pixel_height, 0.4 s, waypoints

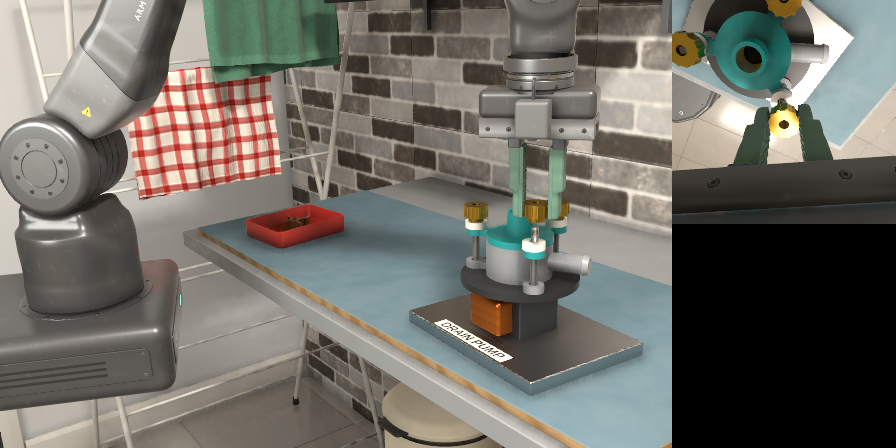R 195 220 749, 0 100 0, 92 0 -40, 24. Camera 408, -2 29 96, 100 6 0

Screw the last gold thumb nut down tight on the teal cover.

R535207185500499500476
